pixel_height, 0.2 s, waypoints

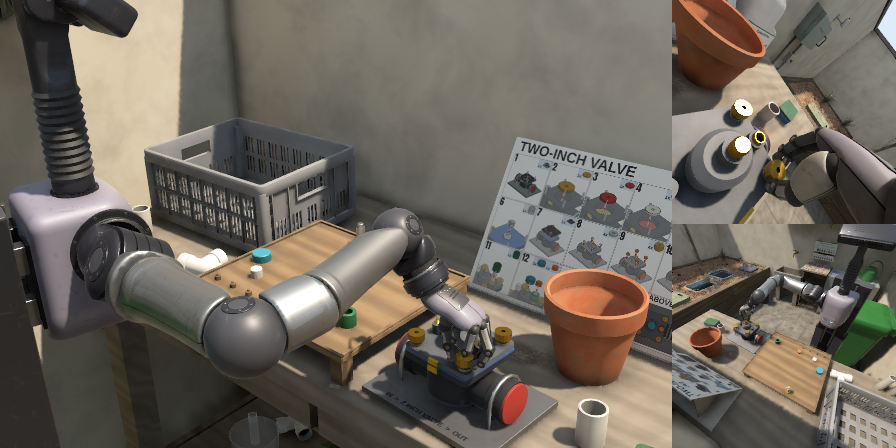R 155 645 932, 1 100 1, 85 0 -53, 20, tips 9 23 104, 21 55 105, 7 56 106, -8 36 47. Base. Camera 768, -2 42 91, 100 4 0

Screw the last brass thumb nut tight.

R463355122500500500504t501498500i500504500m500503500r500500500 B501500500
